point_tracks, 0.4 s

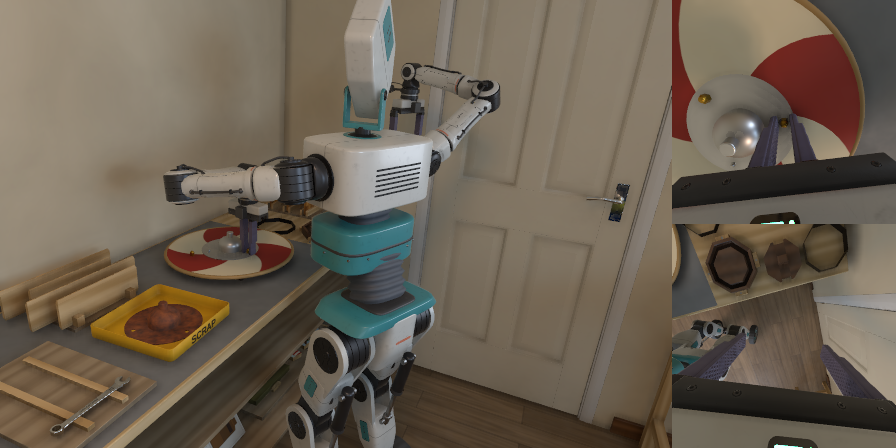R 253 -293 1771, -5 94 35, 74 -19 64, 128. L -289 85 1582, -5 94 34, 86 22 -47, 20. Base. Camera 684, 5 -94 -35
0: (406.8, 111.0, 1.729)
1: (390.1, 145.8, 1.723)
2: (416.1, 142.3, 1.818)
10: (247.3, 214.5, 1.540)
11: (252.4, 250.2, 1.572)
12: (243.1, 247.2, 1.591)
base: (0.000, 0.000, 0.000)

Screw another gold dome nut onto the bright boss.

10: (247.3, 214.4, 1.540)
11: (253.6, 247.9, 1.589)
12: (241.6, 249.2, 1.574)
